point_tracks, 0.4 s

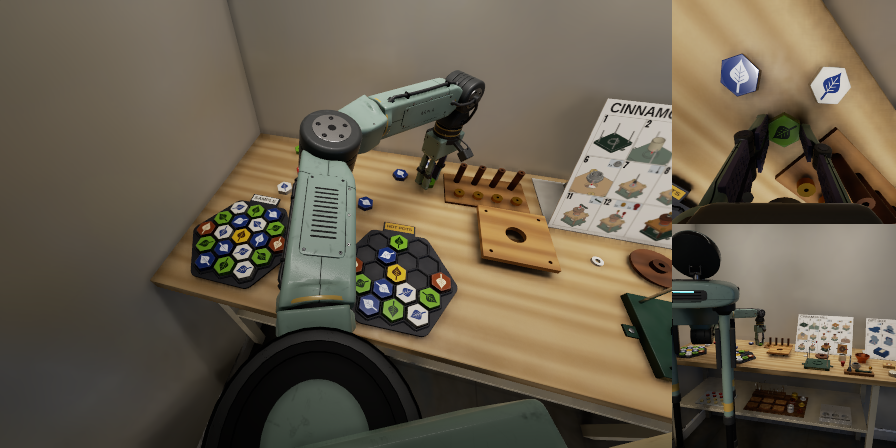R 271 -135 762, 0 62 79, 85 -42 33, 39. Base. Head -10 52. Camera 540, 0 -62 -79
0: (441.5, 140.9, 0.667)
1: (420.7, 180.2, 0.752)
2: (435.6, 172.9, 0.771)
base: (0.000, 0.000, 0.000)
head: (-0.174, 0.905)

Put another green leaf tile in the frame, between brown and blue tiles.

0: (441.8, 133.0, 0.628)
1: (420.4, 174.3, 0.716)
2: (435.1, 169.0, 0.729)
